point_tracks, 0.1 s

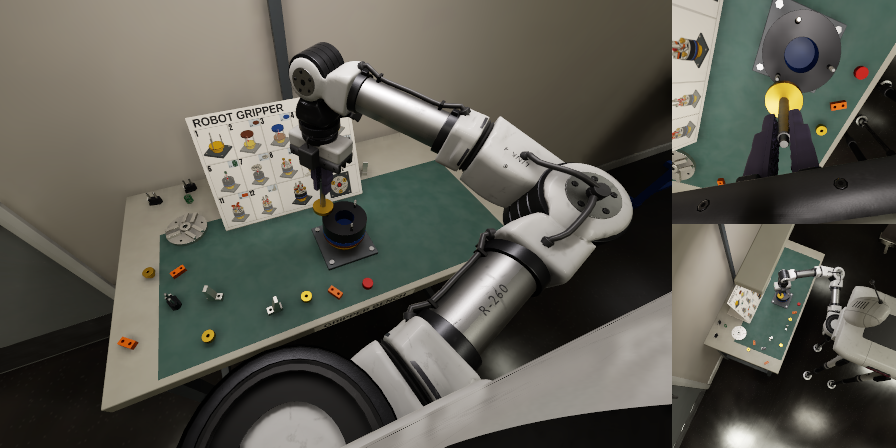R -29 -80 576, -1 63 78, 82 44 -35, 11. Base. Head -21 51. Camera 1468, 0 -63 -78
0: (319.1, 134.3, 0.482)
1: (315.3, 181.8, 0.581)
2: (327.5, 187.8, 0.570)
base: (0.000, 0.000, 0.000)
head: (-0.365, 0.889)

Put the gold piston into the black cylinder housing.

0: (344.8, 136.8, 0.500)
1: (339.2, 183.5, 0.597)
2: (347.0, 187.2, 0.590)
